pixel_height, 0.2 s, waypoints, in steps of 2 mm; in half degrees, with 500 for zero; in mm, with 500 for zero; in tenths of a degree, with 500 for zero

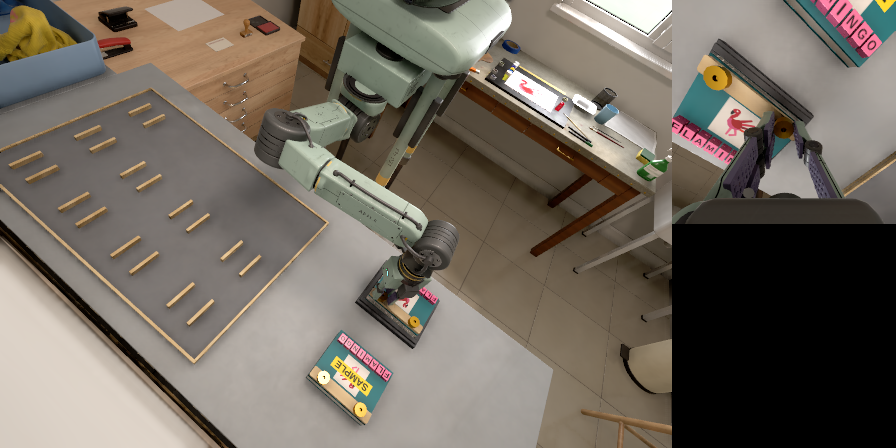R 307 698 300, 0 100 1, -100 0 -5, 24. Base. Camera 1554, 21 80 55, 97 -26 0

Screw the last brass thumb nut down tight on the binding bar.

R384293428500560501476 B500500500
